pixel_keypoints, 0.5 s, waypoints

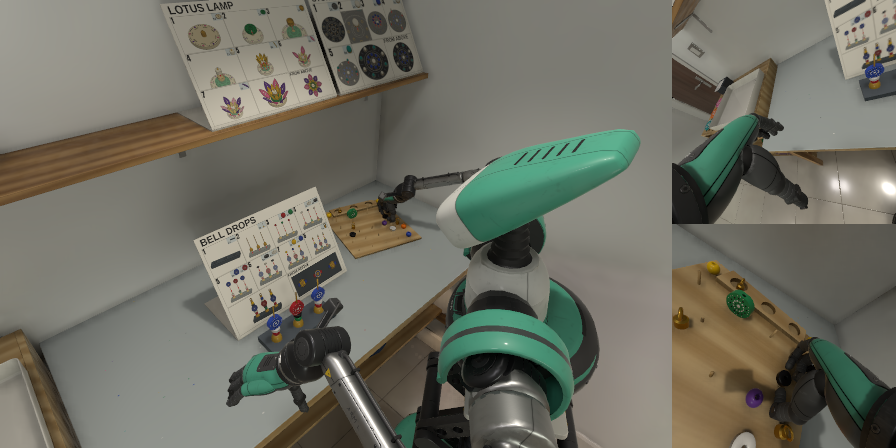R 199 -24 1595, -1 82 57, -45 -52 73, 19, tips 17 23 107, 17 70 108, 6 43 75, -10 40 66, -22 39 59. L -113 307 707, 0 83 56, 95 17 -26, 96, tips 15 12 123, 21 -106 124, 4 -106 125, -13 -107 122, -28 -104 102. Base. Camera 883, 0 -83 -56

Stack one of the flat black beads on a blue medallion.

R551451500550492503547487497t500506500i501491500m501500500r499500500l500500500 L429690500
